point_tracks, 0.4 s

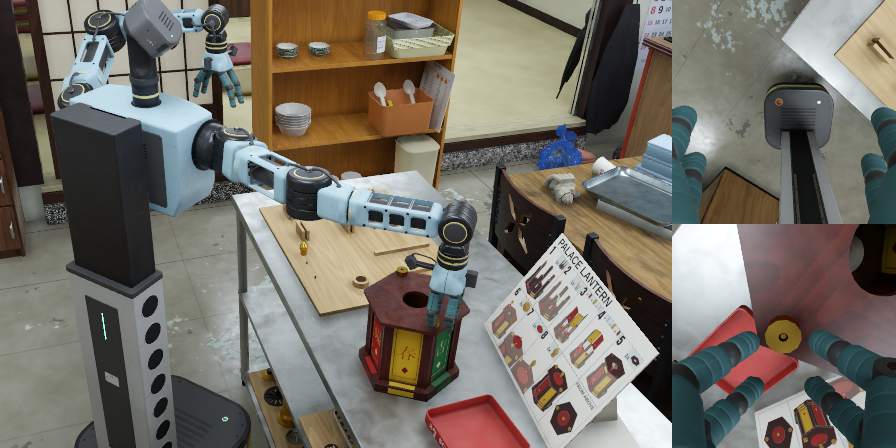R 217 188 1464, -5 86 52, 35 -47 81, 32, tips 18 -24 131, 19 24 131, -19 23 131, -19 -23 131. L -338 -367 2078, -5 86 51, 87 29 -40, 112, tips 19 66 131, 19 -66 131, -19 -66 131, -19 66 131. Base. Camera 1126, 5 -86 -52
0: (449.9, 267.3, 1.402)
1: (439.2, 323.6, 1.443)
2: (445.2, 308.9, 1.485)
3: (0.018, -0.024, 0.131)
4: (0.019, 0.024, 0.131)
5: (-0.019, 0.023, 0.131)
6: (-0.019, -0.023, 0.131)
10: (215.6, 54.3, 2.016)
11: (235.9, 100.2, 2.052)
12: (198.9, 90.1, 2.104)
13: (0.019, 0.066, 0.131)
14: (0.019, -0.066, 0.131)
15: (-0.019, -0.066, 0.131)
16: (-0.019, 0.066, 0.131)
base: (0.000, 0.000, 0.000)

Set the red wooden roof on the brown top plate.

0: (437.9, 231.2, 1.464)
1: (430.6, 283.4, 1.514)
2: (431.5, 276.0, 1.537)
3: (0.018, -0.015, 0.130)
4: (0.019, 0.013, 0.129)
5: (-0.019, 0.013, 0.129)
6: (-0.019, -0.013, 0.129)
10: (215.4, 54.2, 2.016)
11: (235.7, 100.1, 2.052)
12: (198.7, 90.1, 2.104)
